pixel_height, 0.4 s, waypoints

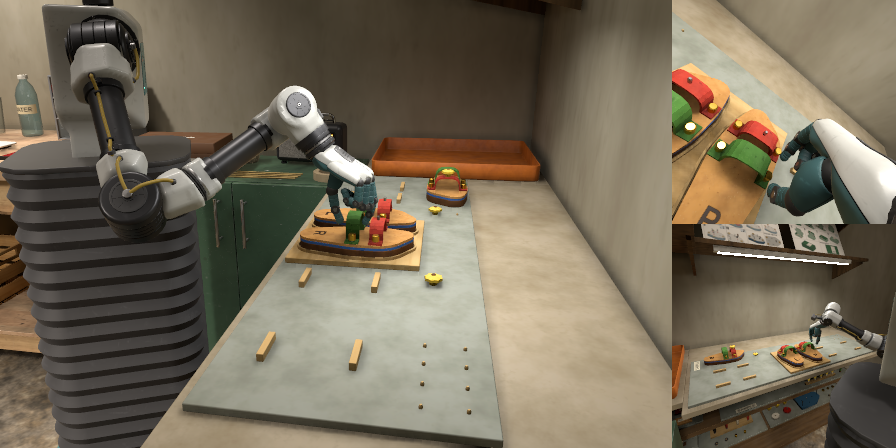R 28 327 978, 0 100 0, 98 0 -18, 19, tips 15 23 124, 15 71 126, 6 44 73, -10 41 65, -21 39 59. Base. Camera 429, 0 33 94, 100 1 0

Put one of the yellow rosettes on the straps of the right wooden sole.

R419252067500464500505t500496500i500503500m500500500r500500501l500500500 B500500500
